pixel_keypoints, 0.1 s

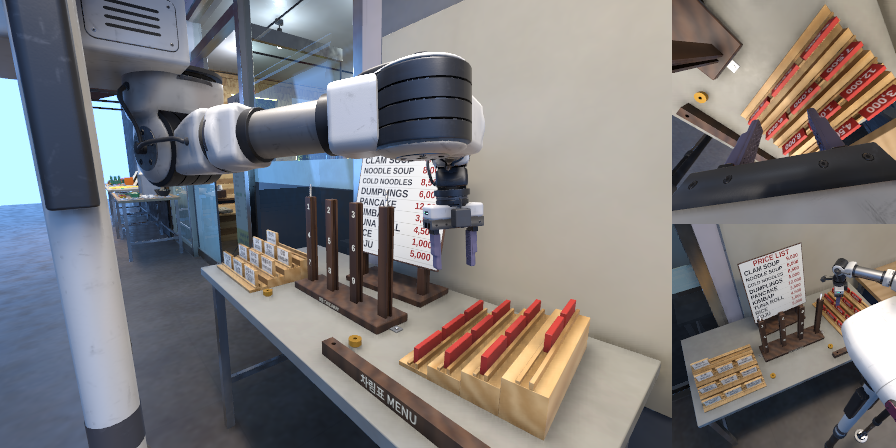R 249 79 665, 7 99 10, 99 -8 11, 63. Base. Camera 391, -1 -98 -18

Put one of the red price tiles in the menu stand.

R631498482617583506644585468 B500500500
